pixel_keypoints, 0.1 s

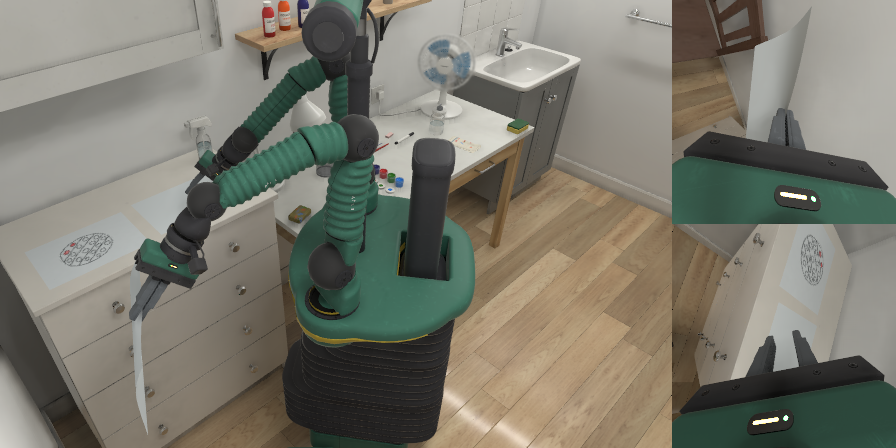R -416 -90 1588, -66 53 54, -74 -60 -31, 31. L -379 170 1028, -56 81 20, -74 -37 -55, 2. Base. Camera 1230, -1 -79 -61

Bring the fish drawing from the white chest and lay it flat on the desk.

R382418499366461499353445499 L334557499299630500308633497 B481494500
